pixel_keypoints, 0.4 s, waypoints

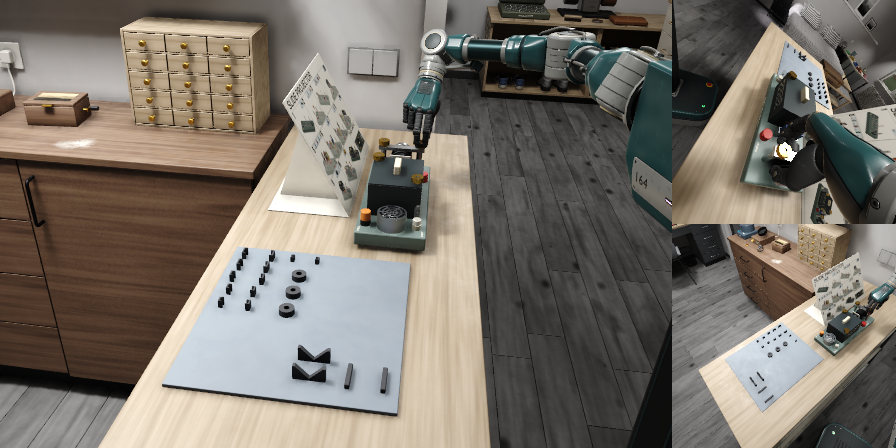R 216 -210 1542, -4 88 48, -38 43 -82, 37, tips 15 24 124, 24 71 126, 7 79 127, -10 40 66, -22 39 59. Base. Camera 695, 2 -87 -49

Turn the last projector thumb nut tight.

R580303491578370490572380494t500500500i500498500m499491498r500500499l500500500 B500500500
